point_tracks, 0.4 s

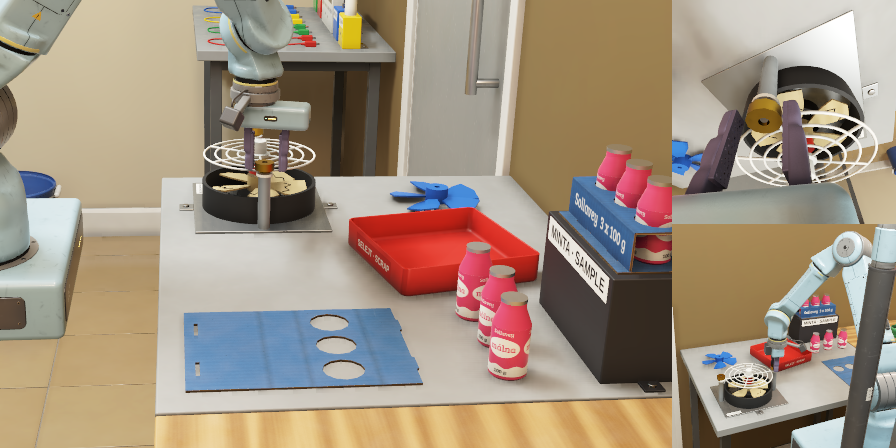R -118 -91 1609, -4 94 35, -100 -6 4, 36. Base. Camera 572, 4 -94 -34
0: (254.7, 77.6, 1.567)
1: (272.3, 160.8, 1.607)
2: (233.7, 158.4, 1.610)
base: (0.000, 0.000, 0.000)

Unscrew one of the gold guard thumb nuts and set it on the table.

0: (260.4, 75.7, 1.580)
1: (268.2, 162.4, 1.600)
2: (249.2, 152.1, 1.643)
